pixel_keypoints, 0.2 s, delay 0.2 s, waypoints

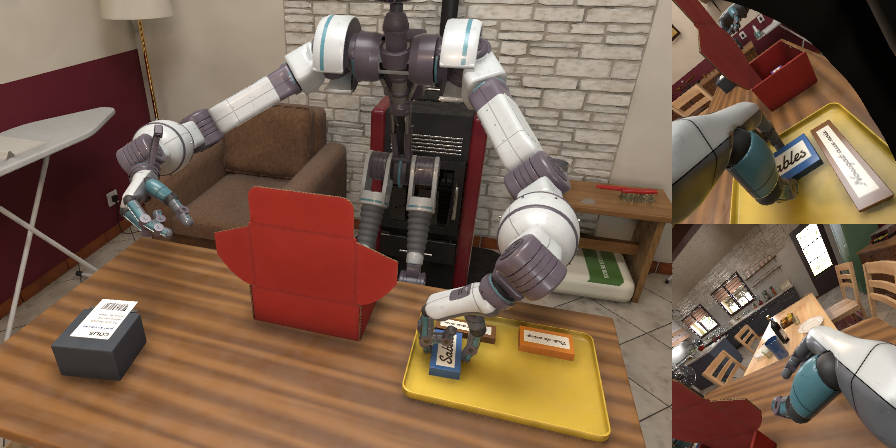R -332 3 1035, 79 58 -20, -50 41 -76, 19, tips 21 30 154, 23 86 155, 9 54 93. L 211 240 966, 1 88 47, 96 13 -26, 31, tips 22 -21 153, 22 -92 155, 9 -54 89. Base. Camera 699, -1 -88 -48

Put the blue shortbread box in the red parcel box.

R298451500347494502331507498t500500500i500501500m500500500 L616582478620664482601658478t501485498i502515498m500500495 B500500500
